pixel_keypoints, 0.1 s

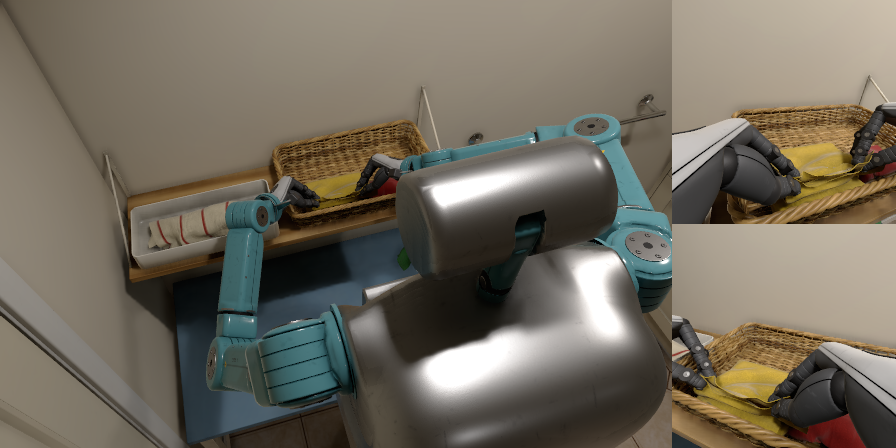R 61 -80 1194, -57 62 54, -27 -77 58, 0, tips 12 44 124, 21 49 125, 3 54 127. L -52 -53 1178, 71 25 65, 27 77 -58, 0, tips 15 -40 125, 22 -52 126, 3 -45 124. Base. Camera 1386, -3 -61 -79

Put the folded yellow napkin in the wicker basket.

R557399497525454500522445499t508536479i497476487m502484491 L435445498477473498474460501t505461477i495530484m502509495 B500500500
